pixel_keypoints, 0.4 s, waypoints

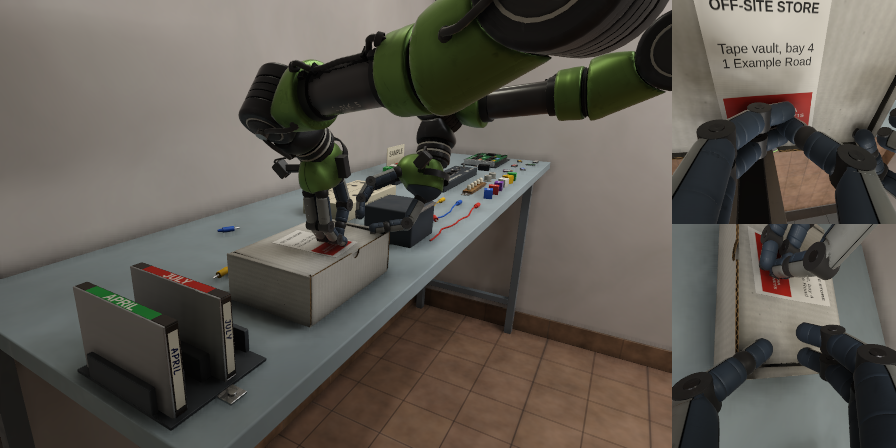R 58 -10 758, -77 63 -9, -64 -75 20, 19, tips 0 -18 145, 12 18 146, -12 18 147. L 1 20 693, 17 89 42, 51 -45 73, 0, tips 0 3 144, 12 0 144, -12 -2 145. Camera 315, 1 -95 -30

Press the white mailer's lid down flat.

R585431502543513500523479504t500485503i500500500m500500500 L476416472495523473488532473t500488494i500507497m500508496
